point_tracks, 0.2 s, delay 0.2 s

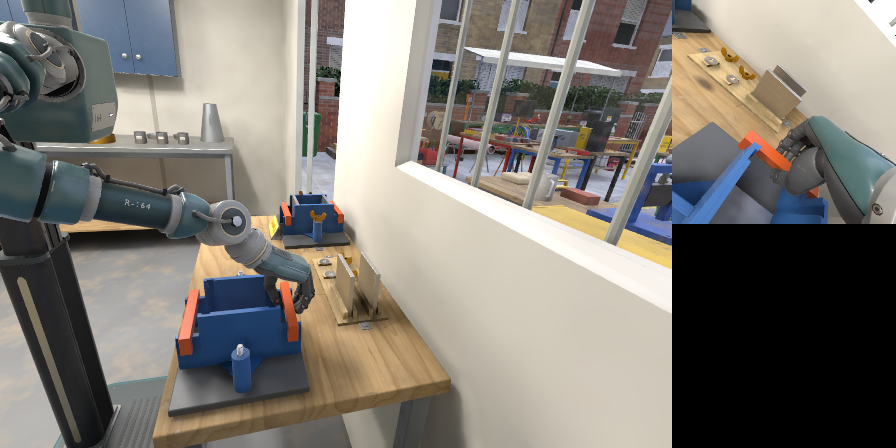R -90 155 646, 1 91 41, 92 -16 35, 16, tips 15 25 125, 22 57 125, 3 55 125, -12 53 122, -28 53 109. Base. Camera 478, 6 -92 -38
0: (285.8, 247.6, 0.597)
1: (281.1, 302.8, 0.640)
2: (298.6, 298.4, 0.652)
3: (0.015, 0.025, 0.125)
4: (0.022, 0.057, 0.125)
5: (0.003, 0.055, 0.125)
6: (-0.012, 0.053, 0.122)
7: (-0.028, 0.053, 0.109)
base: (0.000, 0.000, 0.000)

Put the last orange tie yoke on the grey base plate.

0: (285.2, 225.6, 0.580)
1: (276.3, 284.9, 0.620)
2: (303.1, 278.6, 0.639)
3: (0.015, 0.018, 0.125)
4: (0.022, 0.070, 0.125)
5: (0.003, 0.069, 0.125)
6: (-0.012, 0.069, 0.122)
7: (-0.028, 0.068, 0.109)
